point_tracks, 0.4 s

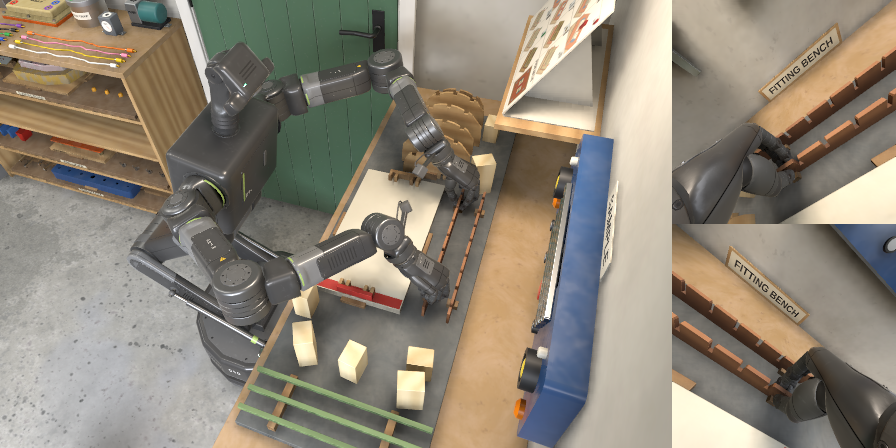R 212 154 1192, 8 65 76, 93 23 -30, 2, tips 15 37 124, 23 53 126, 6 54 125, -10 40 63, -21 39 57. L 318 -55 1357, 9 64 76, -92 -23 30, 2, tips 15 -38 124, 23 -55 126, 7 -55 125, -10 -40 63, -21 -39 56. Base. Camera 1071, -8 -64 -76
0: (431.8, 259.8, 1.101)
1: (424.2, 290.0, 1.195)
2: (433.5, 292.6, 1.189)
3: (0.015, 0.037, 0.124)
4: (0.023, 0.053, 0.126)
5: (0.006, 0.054, 0.125)
6: (-0.010, 0.040, 0.063)
7: (-0.021, 0.039, 0.057)
10: (463.0, 168.0, 1.266)
11: (454.4, 200.7, 1.360)
12: (462.7, 202.6, 1.354)
13: (0.015, -0.038, 0.124)
14: (0.023, -0.055, 0.126)
15: (0.007, -0.055, 0.125)
16: (-0.010, -0.040, 0.063)
17: (-0.021, -0.039, 0.056)
base: (0.000, 0.000, 0.000)

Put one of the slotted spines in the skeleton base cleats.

0: (432.0, 250.5, 1.077)
1: (424.4, 282.1, 1.171)
2: (433.2, 284.6, 1.165)
3: (0.016, 0.048, 0.121)
4: (0.023, 0.048, 0.123)
5: (0.006, 0.050, 0.123)
6: (-0.010, 0.040, 0.058)
7: (-0.021, 0.039, 0.053)
10: (464.5, 158.5, 1.243)
11: (455.9, 192.6, 1.337)
12: (463.8, 194.3, 1.331)
13: (0.016, -0.050, 0.121)
14: (0.022, -0.049, 0.124)
15: (0.006, -0.050, 0.123)
16: (-0.010, -0.040, 0.059)
17: (-0.021, -0.040, 0.054)
